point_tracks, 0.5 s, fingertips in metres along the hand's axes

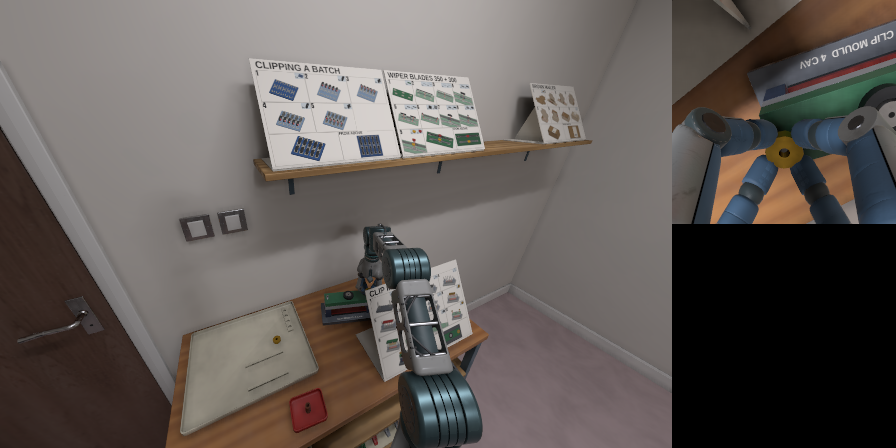R 139 276 942, -1 90 45, -56 -37 74, 23, tips 0 -21 157, 21 0 157, 0 21 157, -21 0 157. Base. Camera 1589, 0 -89 -45
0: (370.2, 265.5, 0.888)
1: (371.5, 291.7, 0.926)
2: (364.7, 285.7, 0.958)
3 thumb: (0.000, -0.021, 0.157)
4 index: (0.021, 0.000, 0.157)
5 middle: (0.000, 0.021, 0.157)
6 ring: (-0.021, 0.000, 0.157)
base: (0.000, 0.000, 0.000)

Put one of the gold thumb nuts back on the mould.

0: (370.2, 266.1, 0.890)
1: (370.3, 291.1, 0.933)
2: (366.0, 287.3, 0.953)
3 thumb: (0.000, -0.012, 0.153)
4 index: (0.009, 0.001, 0.152)
5 middle: (0.000, 0.005, 0.149)
6 ring: (-0.006, 0.001, 0.150)
